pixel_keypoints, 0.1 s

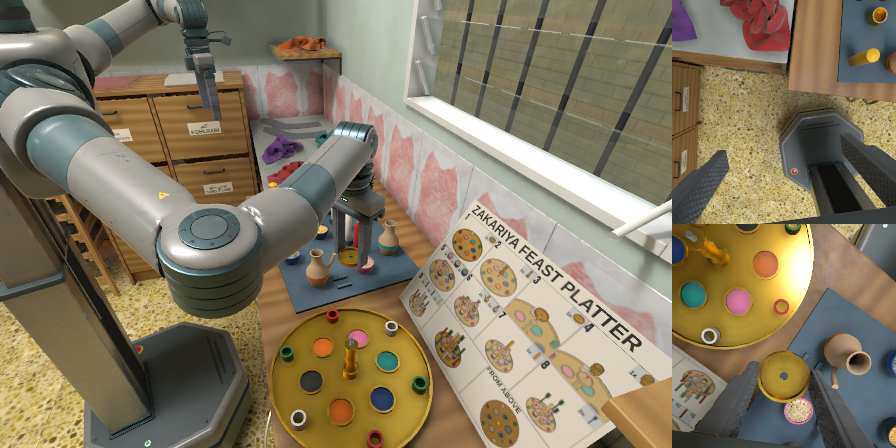R 33 67 743, 0 82 57, -71 -40 58, 57. L -400 -366 1063, 0 82 57, 51 49 -70, 128. Base. Camera 633, 0 -82 -57

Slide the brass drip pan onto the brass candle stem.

R517506403529587419503567407 L367268500381338500370321500 B500500500
